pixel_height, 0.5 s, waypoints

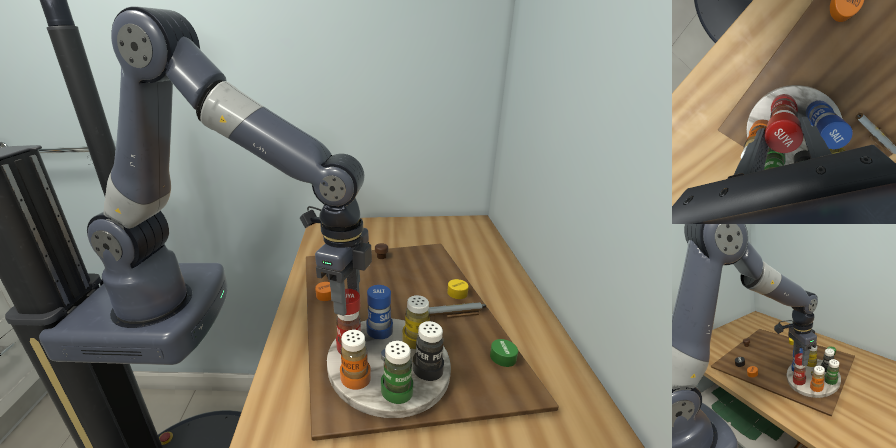R -5 412 554, 1 100 -1, 46 0 89, 44. Base. Camera 556, -3 43 90, 100 6 0

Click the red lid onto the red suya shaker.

R347309118501500499487 B500500500
